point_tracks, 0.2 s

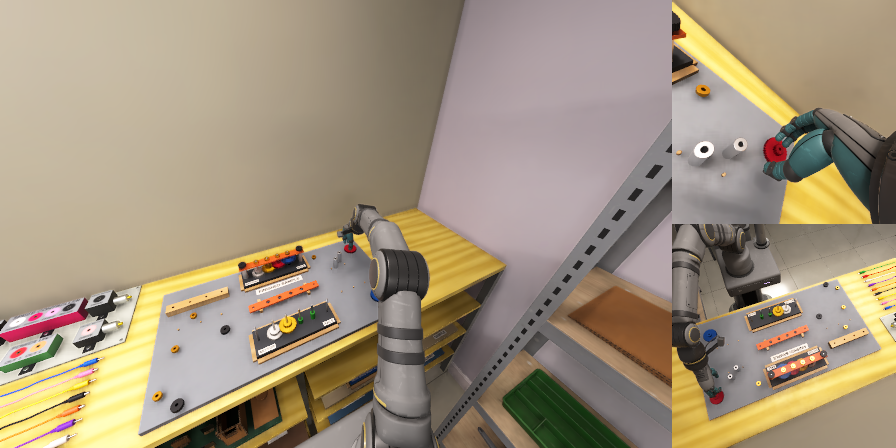R 48 78 871, 0 84 54, -27 -52 81, 32, tips 13 17 105, 20 61 106, 6 62 106. Base. Camera 624, 0 -83 -55
0: (348.4, 216.6, 0.805)
1: (349.6, 247.1, 0.850)
2: (345.4, 239.1, 0.892)
3: (0.013, 0.017, 0.105)
4: (0.020, 0.061, 0.106)
5: (0.006, 0.062, 0.106)
base: (0.000, 0.000, 0.000)

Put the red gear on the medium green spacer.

0: (350.5, 213.8, 0.844)
1: (351.2, 243.0, 0.889)
2: (347.5, 235.4, 0.931)
3: (0.013, 0.016, 0.105)
4: (0.020, 0.061, 0.105)
5: (0.005, 0.062, 0.106)
